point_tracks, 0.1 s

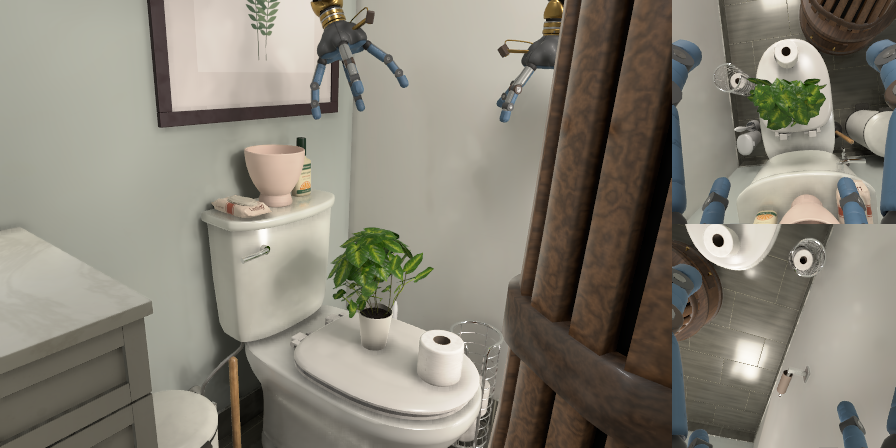R 494 -261 1172, -5 95 32, 92 -8 38, 195, tips 0 -110 179, 145 0 158, 0 109 179, -145 0 158. L 56 -305 1169, 33 94 4, -7 6 -100, 195, tips 0 110 179, 110 0 179, 0 -110 179, -110 0 179. Camera 1167, 2 -95 -31
0: (549.7, 62.2, 1.134)
1: (505.1, 114.4, 1.130)
2: (573.0, 114.9, 1.213)
3: (0.000, -0.110, 0.179)
4: (0.145, 0.000, 0.158)
5: (0.000, 0.109, 0.179)
6: (-0.145, 0.000, 0.158)
10: (342.1, 48.3, 1.165)
11: (357.2, 86.3, 1.062)
12: (359.3, 104.2, 1.276)
13: (0.000, 0.110, 0.179)
14: (0.110, 0.000, 0.179)
15: (0.000, -0.110, 0.179)
16: (-0.110, 0.000, 0.179)

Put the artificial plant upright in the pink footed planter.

0: (547.9, 73.6, 1.141)
1: (503.6, 125.5, 1.138)
2: (571.2, 125.1, 1.220)
4: (0.146, 0.000, 0.158)
6: (-0.146, 0.000, 0.158)
10: (342.0, 59.4, 1.172)
11: (357.0, 98.2, 1.069)
12: (359.1, 114.1, 1.284)
